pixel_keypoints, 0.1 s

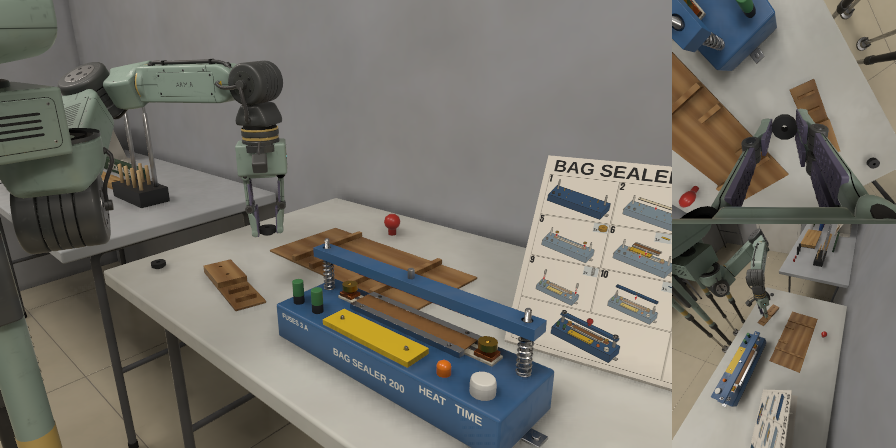R -124 -2 969, 3 94 33, -100 6 -6, 29. Base. Camera 462, -4 -94 -33

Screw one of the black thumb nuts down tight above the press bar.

R445387456462487462437491455 B500500500
